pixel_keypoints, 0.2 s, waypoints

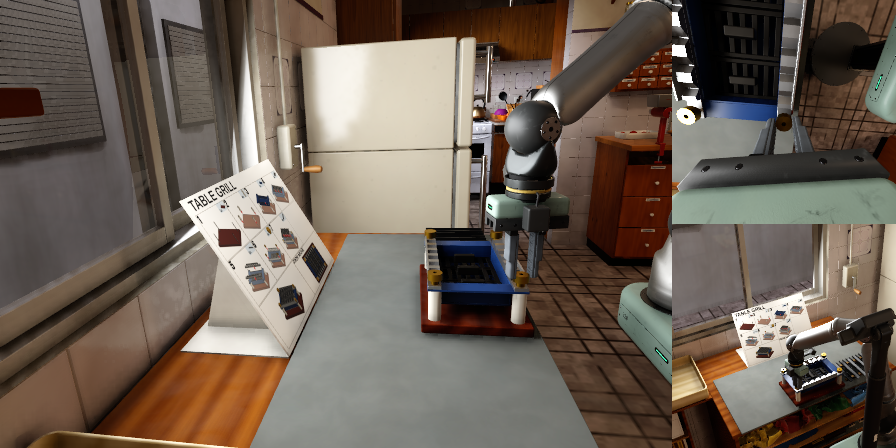R 298 73 704, 5 96 29, 100 -5 -1, 23. Base. Camera 410, -5 -96 -29

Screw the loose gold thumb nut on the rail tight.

R689458500665567501702565500 B500500500
